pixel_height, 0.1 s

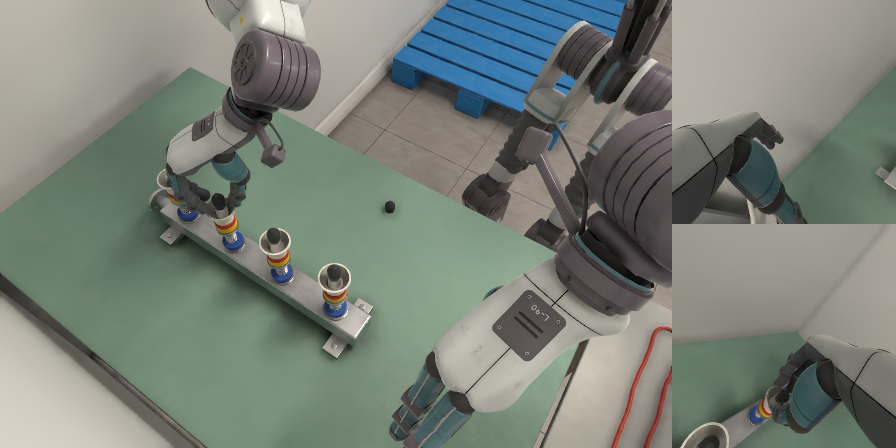R -194 606 452, 0 100 1, -100 0 -1, 28, tips 21 33 153, 34 80 155, 9 81 154. L 112 472 132, 0 100 0, 77 0 64, 119, tips 21 13 152, 30 -130 154, 6 -130 154. Base. Camera 794, -1 83 55, 100 2 0

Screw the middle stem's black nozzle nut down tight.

R215196190499447500496t500502500i500499500m500499501 L461381323500500500500 B500500500
